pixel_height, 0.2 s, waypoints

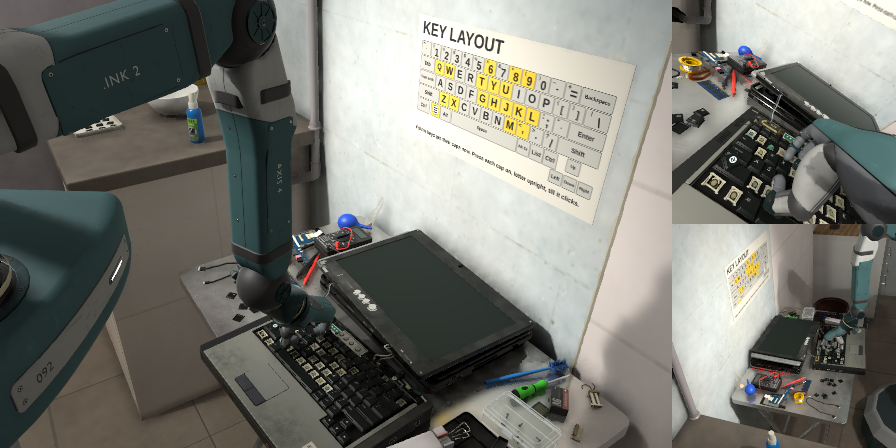R -56 668 722, -19 97 15, 82 8 57, 14, tips 17 26 106, 17 67 108, 6 43 74. Base. Camera 695, 0 51 86, 100 0 0

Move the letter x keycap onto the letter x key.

R303341026500500500499t500500500i500498499m500500499 B500500500
